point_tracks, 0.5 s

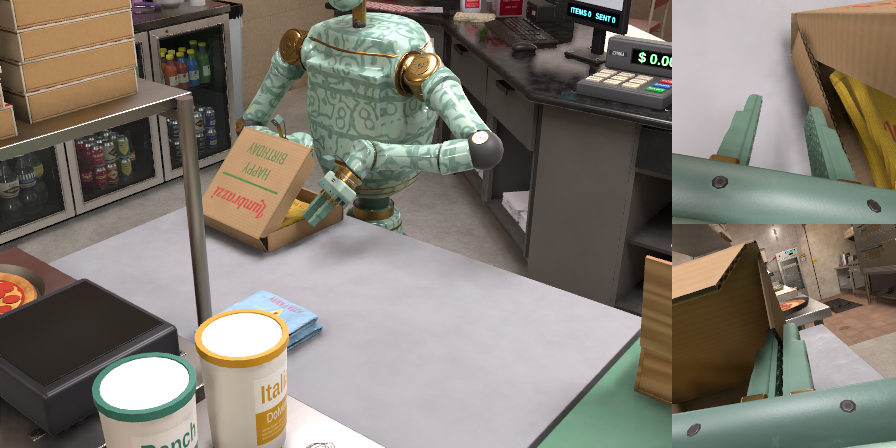R -256 -194 2250, -73 12 -67, -68 -25 69, 2. L -63 -16 2064, -68 74 4, -35 -37 86, 37. Base. Camera 1810, -1 -90 -43
0: (275.3, 149.0, 2.330)
1: (243.3, 152.6, 2.242)
2: (238.4, 151.1, 2.258)
10: (342.4, 181.2, 2.059)
11: (306.2, 212.6, 2.088)
12: (313.6, 220.9, 2.039)
base: (0.000, 0.000, 0.000)

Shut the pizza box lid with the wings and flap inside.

0: (275.3, 149.2, 2.330)
1: (243.0, 152.4, 2.243)
2: (238.6, 151.0, 2.257)
10: (337.3, 185.6, 1.998)
11: (306.7, 215.1, 2.067)
12: (305.8, 226.2, 2.005)
